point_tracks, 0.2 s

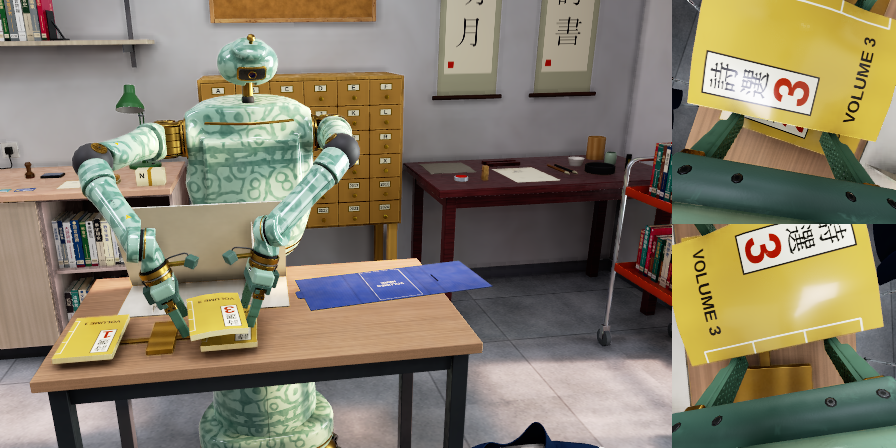R -351 225 1321, 35 86 38, 28 29 -92, 91. L -210 210 1358, -31 93 21, -28 -29 91, 91. Base. Camera 672, -1 -95 -30
0: (158.9, 277.7, 1.276)
1: (182.2, 310.0, 1.372)
2: (183.9, 331.5, 1.271)
10: (260.6, 265.0, 1.334)
11: (243.4, 301.4, 1.409)
12: (249.9, 321.7, 1.308)
base: (0.000, 0.000, 0.000)

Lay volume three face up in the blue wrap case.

0: (159.9, 277.4, 1.277)
1: (183.5, 309.5, 1.373)
2: (185.3, 331.0, 1.271)
10: (260.0, 264.8, 1.333)
11: (242.4, 301.1, 1.408)
12: (248.9, 321.5, 1.307)
base: (0.000, 0.002, 0.005)
